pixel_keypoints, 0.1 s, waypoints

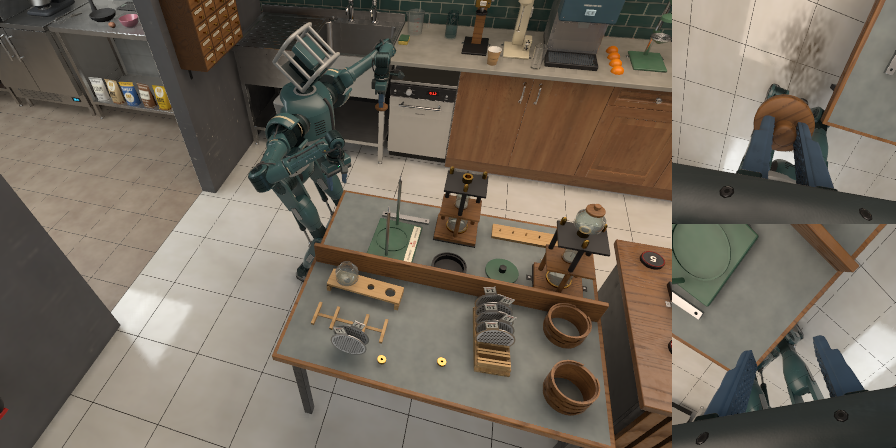R 6 -162 1729, 5 68 73, -81 45 -37, 56. L 211 -560 2007, 6 69 72, -21 71 -67, 20. Base. Camera 1480, -5 -69 -73

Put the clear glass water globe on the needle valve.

R501431491511457493494472490 L545283500544321503545317498 B500500499
